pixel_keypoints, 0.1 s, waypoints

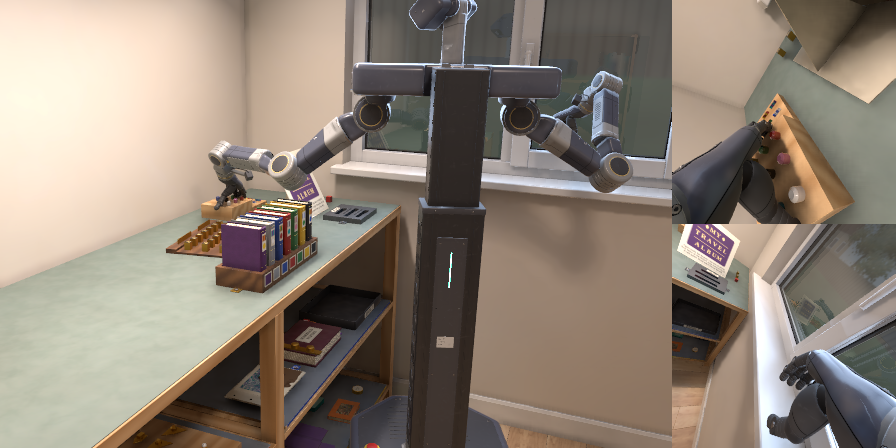R 732 -263 2048, -1 91 41, -60 -33 73, 50, tips 15 14 124, 21 79 125, 4 79 125, -13 80 122, -27 82 109. L -377 -61 2209, -31 89 34, -39 21 -90, 96, tips 14 34 108, 21 -129 108, 4 -126 113, -13 -125 109, -28 -115 94. Base. Camera 590, 2 -96 -28

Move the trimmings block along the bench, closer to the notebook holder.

R728324500732383499712375502t500500500i500501500m500500500r500500500l500500500 L400428498383479498400470498t500500499i500498499m500498499r500499500l500499499 B500500500
